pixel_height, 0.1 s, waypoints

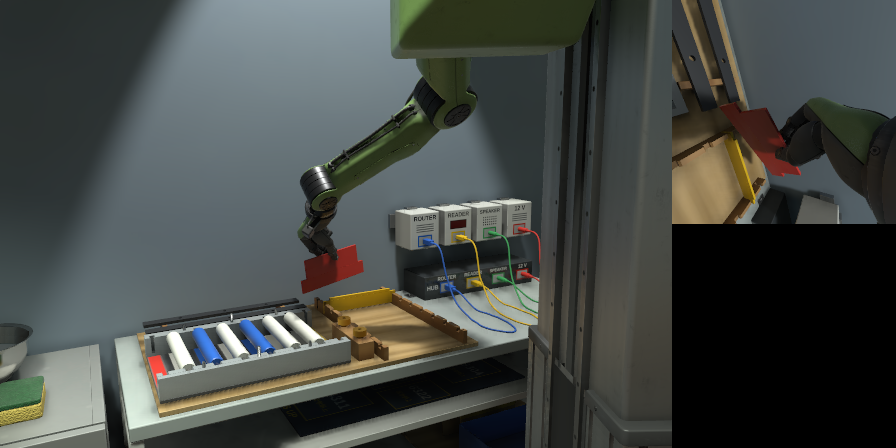R -19 293 1225, 48 78 41, -70 7 71, 0, tips 15 40 124, 23 55 125, 7 55 125, -10 42 57. Base. Camera 437, 0 18 98, 100 3 0

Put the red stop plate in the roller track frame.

R313258148493474493499t501513496i499494498m499493497r500501499 B500500501
